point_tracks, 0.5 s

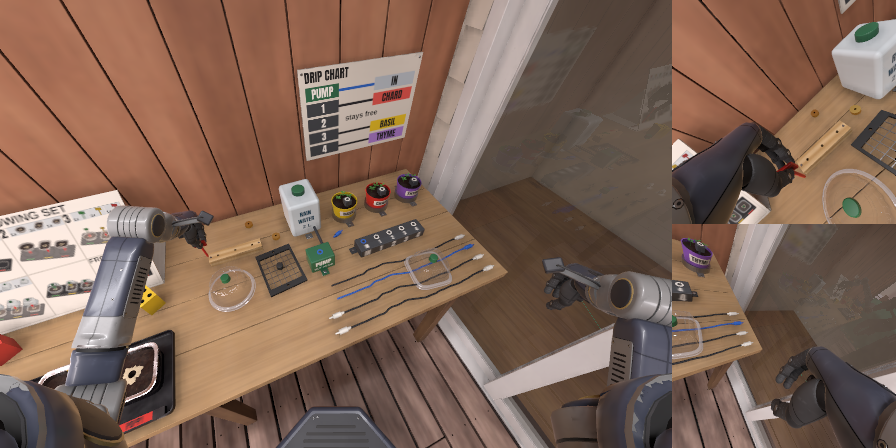R 477 162 567, 0 66 75, 56 -62 54, 22, tips 15 29 124, 24 66 126, 7 65 125, -10 41 66, -22 39 59. L -371 49 701, 0 65 76, 22 74 -64, 0, tips 15 -38 124, 23 -53 125, 6 -54 125, -10 -42 56, -22 -42 51. Base. Head 0 49. Camera 1549, 0 -66 -75
0: (592.8, 268.0, 0.477)
1: (550.9, 304.3, 0.556)
2: (552.9, 289.6, 0.578)
3: (0.015, 0.029, 0.124)
4: (0.024, 0.066, 0.126)
5: (0.007, 0.065, 0.125)
6: (-0.010, 0.041, 0.066)
7: (-0.022, 0.039, 0.059)
10: (178.2, 210.7, 0.610)
11: (198.1, 244.0, 0.695)
12: (198.9, 238.2, 0.708)
13: (0.015, -0.038, 0.124)
14: (0.023, -0.053, 0.125)
15: (0.006, -0.054, 0.125)
16: (-0.010, -0.042, 0.056)
17: (-0.022, -0.042, 0.051)
base: (0.000, 0.000, 0.000)
head: (-0.001, 0.849)

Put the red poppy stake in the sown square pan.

0: (592.7, 268.1, 0.477)
1: (550.8, 304.3, 0.556)
2: (552.8, 289.6, 0.578)
3: (0.015, 0.028, 0.124)
7: (-0.021, 0.039, 0.059)
10: (174.0, 234.7, 0.561)
11: (194.9, 267.9, 0.644)
12: (197.8, 261.1, 0.658)
13: (0.016, -0.052, 0.119)
14: (0.022, -0.046, 0.123)
15: (0.005, -0.047, 0.122)
16: (-0.011, -0.042, 0.056)
